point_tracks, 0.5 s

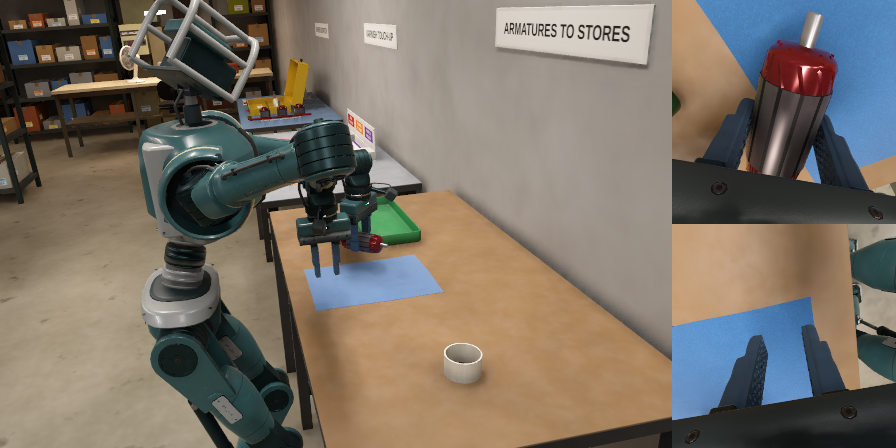R -20 100 1240, 7 93 35, -98 13 -14, 30. L 63 46 1438, 6 93 35, -52 33 -79, 48. Base. Camera 633, -6 -93 -36
0: (321.5, 217.5, 1.198)
1: (337.2, 267.1, 1.244)
2: (314.6, 270.3, 1.237)
10: (357.4, 196.4, 1.396)
11: (353.0, 246.1, 1.411)
12: (366.1, 236.5, 1.465)
base: (0.000, 0.000, 0.000)

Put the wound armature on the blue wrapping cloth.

0: (321.3, 217.3, 1.198)
1: (337.0, 266.9, 1.243)
2: (314.4, 270.1, 1.236)
10: (372.5, 204.8, 1.335)
11: (364.1, 253.4, 1.370)
12: (385.0, 249.2, 1.385)
